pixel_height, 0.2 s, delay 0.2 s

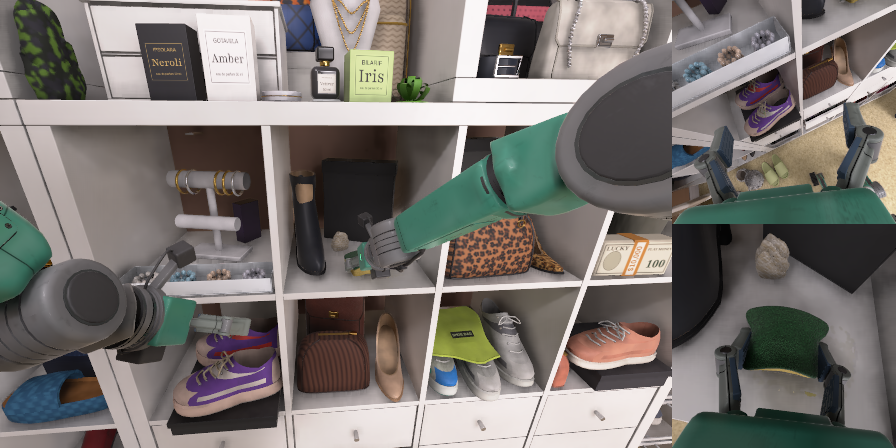R 72 332 612, -14 62 77, 98 0 18, 71. L -200 290 355, 16 65 75, 98 0 -21, 116. Base. Head 2 20. Camera 581, 0 35 94, 100 0 0

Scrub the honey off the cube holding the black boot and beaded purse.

R375262248499502500499 L206320290500500500500 B500500500 E499500
